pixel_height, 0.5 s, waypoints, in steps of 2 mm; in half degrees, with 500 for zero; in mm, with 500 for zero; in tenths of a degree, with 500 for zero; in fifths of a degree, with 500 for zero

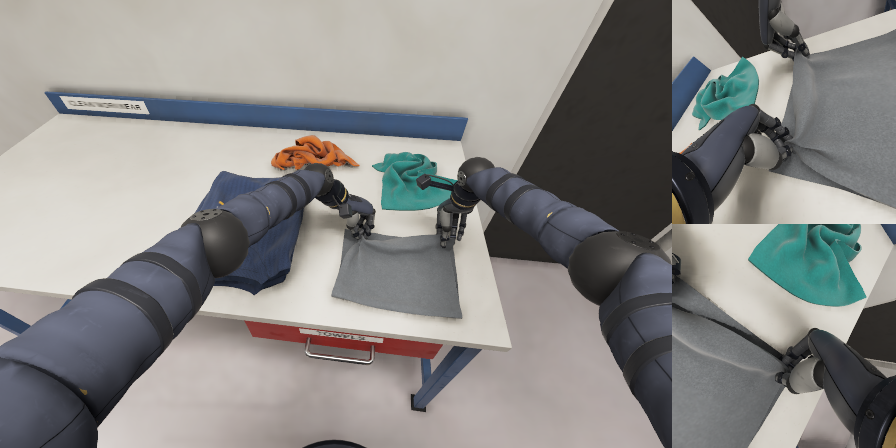R 276 635 500, -6 88 -47, 11 48 87, 0, tips 12 37 125, 21 51 126, 4 51 126, -13 47 122, -28 49 109. L 64 643 526, 2 99 -16, -90 -5 -43, 0, tips 16 -43 123, 22 -59 126, 4 -56 125, -12 -50 122, -27 -53 110. Base. Head 6 49. Camera 1473, 0 75 66, 100 0 0

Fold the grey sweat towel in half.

R441240419t503510497i499498499m500501499r500506500l500505500 L358235415500500500507t499509502i499500499m500496500r500491500l500494500 B500500500 E500500
